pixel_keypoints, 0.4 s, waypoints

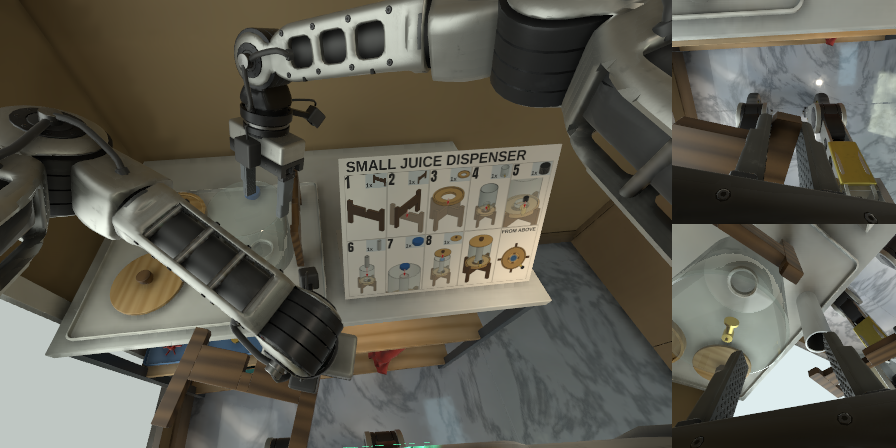R -120 -43 465, -17 76 63, 79 49 -37, 70. L -32 214 429, 0 55 83, 98 15 -9, 23. Base. Head -3 52. Camera 1332, 0 -62 -78

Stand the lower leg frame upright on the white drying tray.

R434383542415459535446499527 L473682499489705500468699498 E500499
